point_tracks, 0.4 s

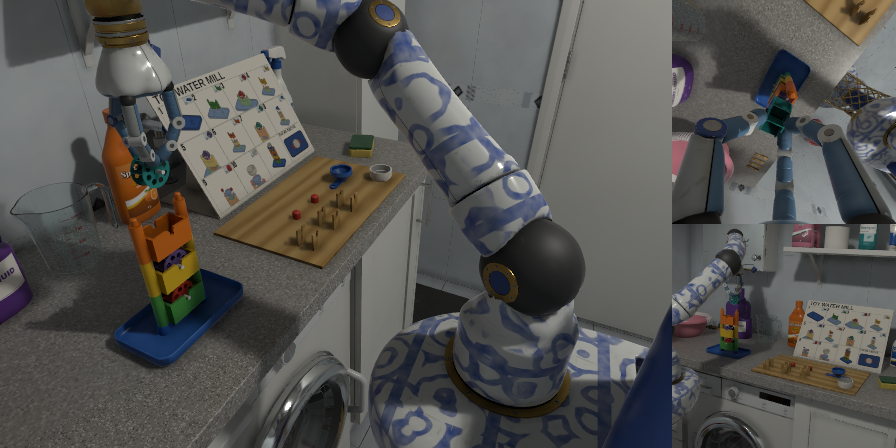R -256 -98 662, 3 84 53, 89 23 -41, 15, tips 0 -30 147, 7 5 145, -7 5 145. Base. Camera 559, -2 -84 -54
0: (130.0, 65.9, 0.598)
1: (143.3, 151.2, 0.670)
2: (161.7, 155.4, 0.655)
3: (0.000, -0.030, 0.147)
4: (0.007, 0.005, 0.145)
5: (-0.007, 0.005, 0.145)
base: (0.000, 0.000, 0.000)

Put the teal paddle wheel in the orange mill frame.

0: (118.4, 87.9, 0.597)
1: (136.2, 171.8, 0.666)
2: (146.8, 174.6, 0.658)
3: (0.000, -0.019, 0.143)
4: (0.004, -0.003, 0.142)
5: (-0.005, -0.003, 0.141)
